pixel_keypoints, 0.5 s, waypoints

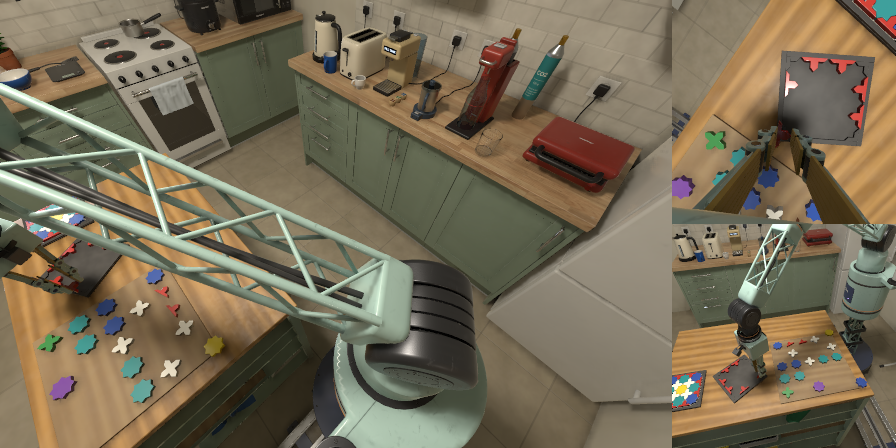R -805 174 795, 2 59 81, 30 -78 56, 27. Base. Camera 821, 0 -58 -81

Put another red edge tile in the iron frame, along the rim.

R190551530222587531232572523 B500500500
